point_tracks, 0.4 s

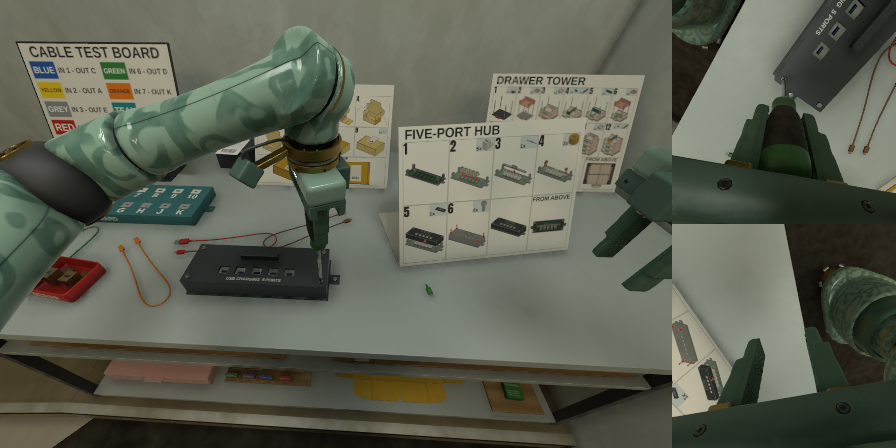R 335 47 296, 0 74 67, -5 67 -74, 38. L -30 9 400, -1 73 69, -35 -65 68, 29. Base. Camera 467, 0 -74 -68
0: (731.1, 173.1, 0.215)
1: (604.6, 244.5, 0.317)
2: (644.2, 284.3, 0.274)
10: (312.3, 160.5, 0.317)
11: (311.7, 219.0, 0.416)
12: (321.0, 239.5, 0.383)
base: (0.000, 0.000, 0.000)

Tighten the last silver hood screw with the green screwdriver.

0: (729.7, 172.9, 0.215)
1: (604.0, 244.2, 0.318)
2: (643.5, 283.8, 0.275)
10: (313.0, 163.1, 0.322)
11: (323.9, 223.3, 0.416)
12: (309.8, 237.9, 0.391)
